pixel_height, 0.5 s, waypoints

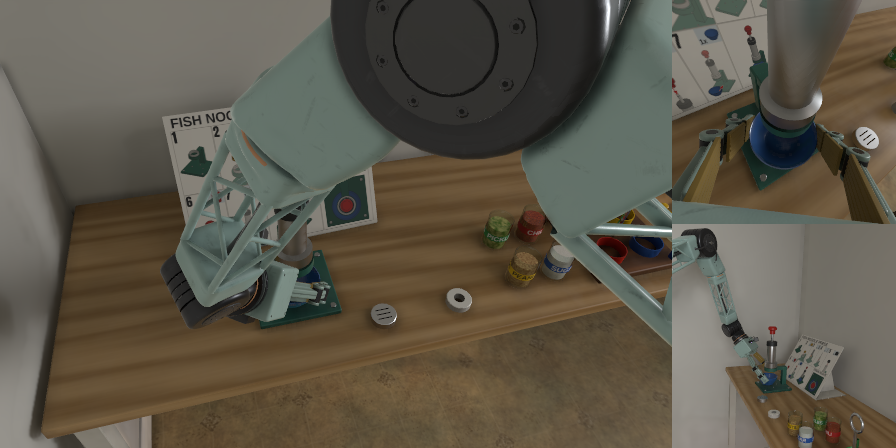R -60 737 585, 25 75 61, 93 0 -38, 106. Camera 802, 2 70 71, 100 -3 0

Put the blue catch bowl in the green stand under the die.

R294275063501500500496
